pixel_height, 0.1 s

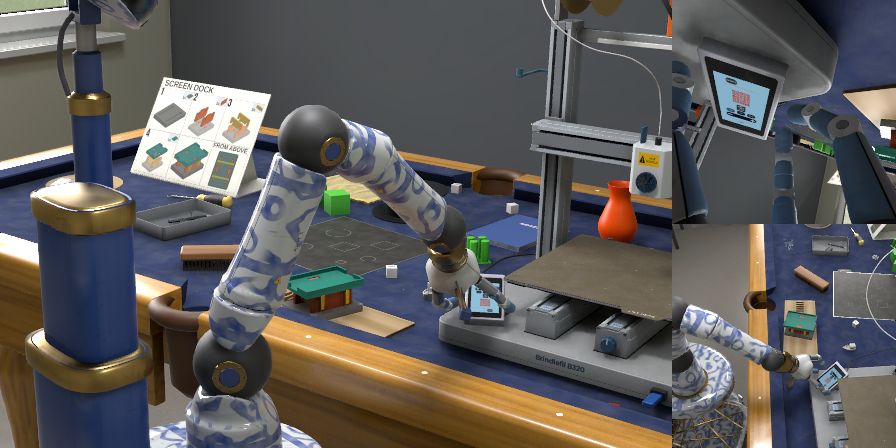R 222 708 1835, 20 71 68, -93 -8 36, 66, tips 0 -91 143, 10 6 147, -17 9 147. Base. Camera 794, 0 30 95, 100 -1 0

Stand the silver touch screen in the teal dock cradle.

R460297078500500500499i500500500m500500500 B500500500
